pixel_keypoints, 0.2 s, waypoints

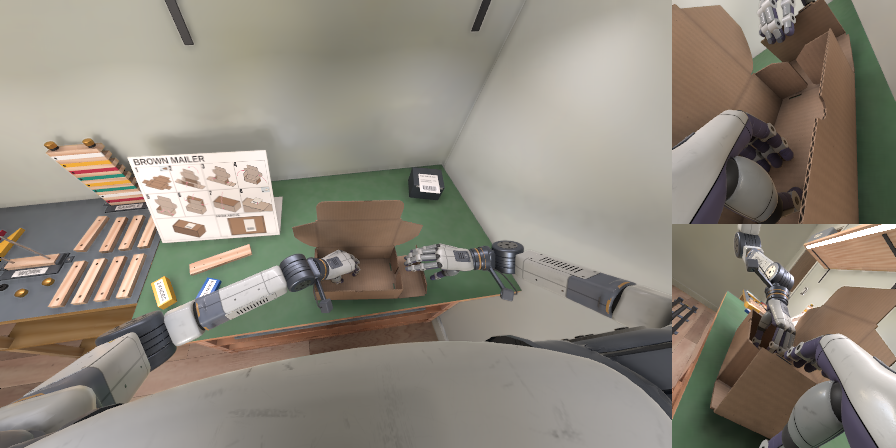R 260 146 678, -59 44 68, -80 -38 -46, 96, tips 15 -12 123, 21 106 124, 4 106 125, -12 107 121, -28 102 104. L 36 167 719, 18 48 86, -84 53 -12, 30, tips 15 -24 124, 21 -69 126, 4 -69 126, -12 -70 122, -28 -72 109. Base. Head -9 54. Camera 704, 0 -58 -81

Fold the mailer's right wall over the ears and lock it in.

R622554517594580512572562506t500500500i500499500m500500500r500500500l499502499 L503560509502586507517571508t501507502i500499500r500500500l500500500 B500500500 E500500
